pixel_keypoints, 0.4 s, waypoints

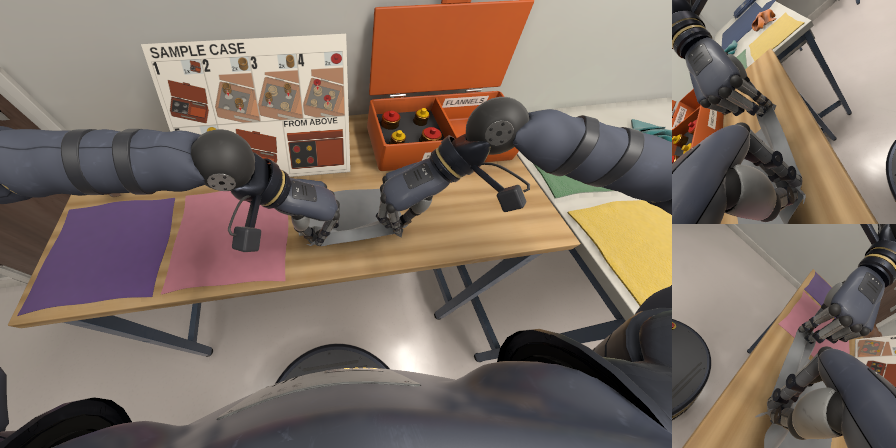R 116 1 502, 0 53 85, -98 16 -10, 0, tips 14 40 125, 24 48 125, 8 51 126, -10 43 56, -22 42 51. L -32 22 489, 0 53 85, -98 16 -10, 0, tips 13 -37 125, 25 -45 124, 6 -49 126, -10 -43 56, -22 -41 51. Base. Head -8 58. Camera 1374, 0 -53 -85

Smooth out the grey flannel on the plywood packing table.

R569399527560466521550469522t505533485i495486494m496486492r500500500l500500500 L474418528475485523484482523t505469486i493511495m497515490r500500500l500500500 B500500500
